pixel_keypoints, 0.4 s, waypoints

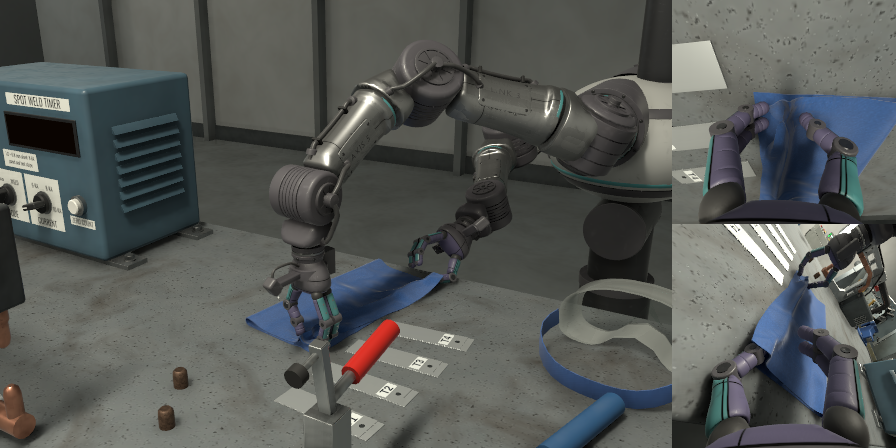R 124 65 983, -64 54 -55, -61 -79 -8, 21, tips 0 -15 95, 8 16 97, -8 17 96. L -29 129 838, 2 94 33, -72 -21 66, 25, tips 0 18 96, 8 -17 97, -8 -17 97. Camera 1272, -2 -94 -33

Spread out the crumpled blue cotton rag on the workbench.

R636502503601592503579547503t500486501i500502500m500501500 L471516498461648500489667497t500500500i500500500m500500500
